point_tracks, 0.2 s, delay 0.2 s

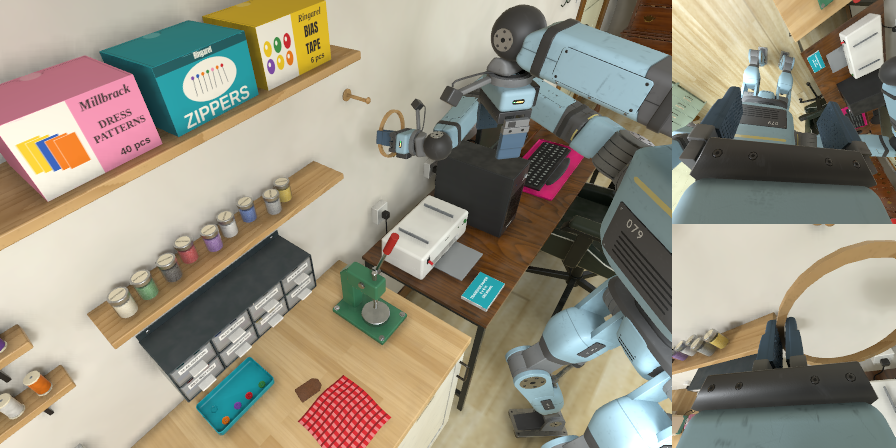R 135 -254 1174, -79 -26 55, 61 -32 72, 8. L 289 -158 721, 9 74 67, -6 -67 74, 94. Camera 2010, -9 -74 -67
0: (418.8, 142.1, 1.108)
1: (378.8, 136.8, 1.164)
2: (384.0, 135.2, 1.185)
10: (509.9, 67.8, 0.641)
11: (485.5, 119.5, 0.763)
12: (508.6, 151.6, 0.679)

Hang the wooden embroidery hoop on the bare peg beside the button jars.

0: (405.3, 120.6, 1.108)
1: (368.2, 110.6, 1.164)
2: (372.1, 110.5, 1.179)
10: (509.9, 67.9, 0.641)
11: (485.4, 119.6, 0.763)
12: (508.6, 151.7, 0.679)
